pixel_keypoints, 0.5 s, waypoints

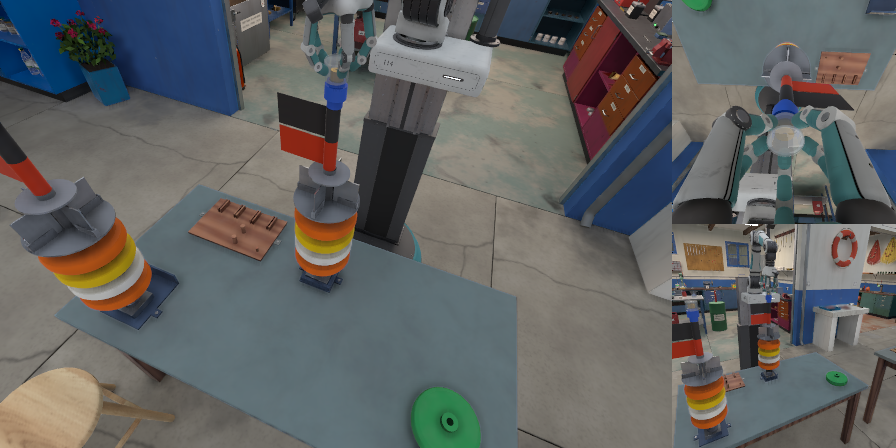R 3 -287 555, 0 56 83, -28 -80 54, 38, tips 0 -26 146, 27 -8 146, 16 23 146, -15 22 146, -24 -8 146. Base. Camera 913, 8 -67 -74

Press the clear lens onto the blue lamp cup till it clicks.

R504145517505270518498252505t502512494i479512488m486477486r515484489l512508494 B500500500
